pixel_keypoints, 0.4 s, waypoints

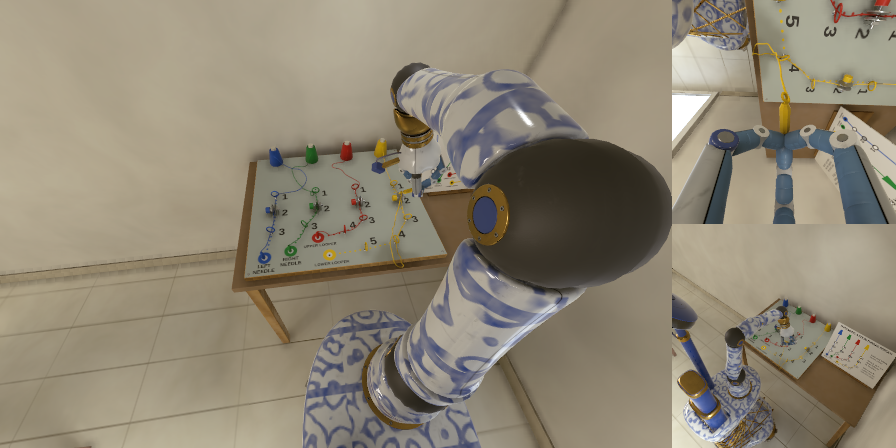R 211 -89 598, 33 54 78, 31 -84 45, 0, tips 0 -7 133, 7 5 133, -6 4 132. Base. Head -6 51. Camera 1427, 0 -62 -78

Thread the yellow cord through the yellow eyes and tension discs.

Rt500503498i495497497m503498498 B500500500 E501500
